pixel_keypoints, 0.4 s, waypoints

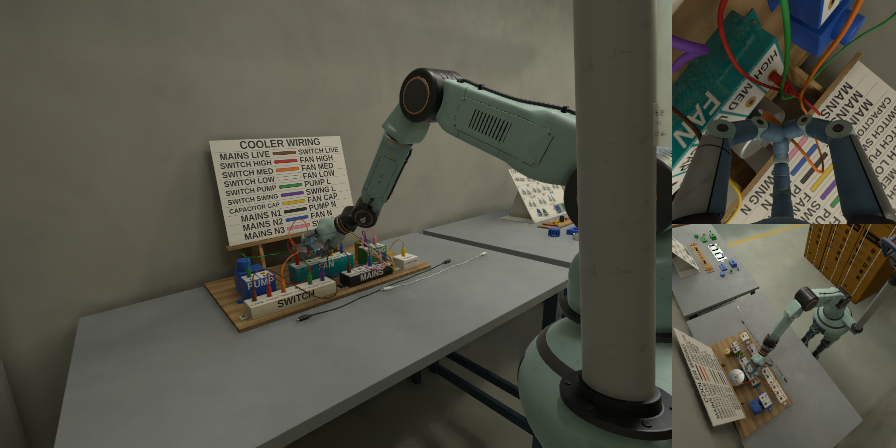R -90 67 1077, -70 41 59, -46 -88 7, 0, tips 0 -8 130, 7 1 134, -9 1 134. Base. Camera 1227, -6 -97 -22

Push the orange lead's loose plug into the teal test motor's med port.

R497509500473538499469526500t500509494i478490481m521492481 B500500500
